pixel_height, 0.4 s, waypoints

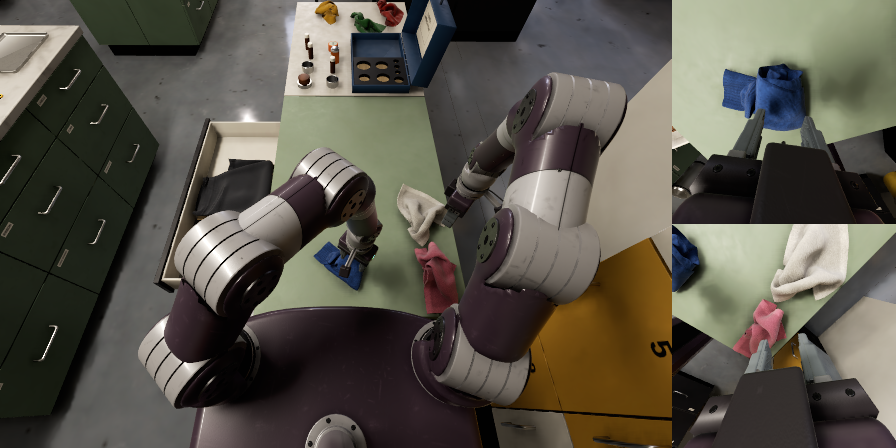R 314 697 424, 0 100 0, 64 0 77, 41. L 51 812 344, -6 100 5, 80 7 -59, 53. Base. Head 0 60. Camera 1026, 0 87 50, 100 0 0

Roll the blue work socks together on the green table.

R451215329 L360266176502497502500 B500500500
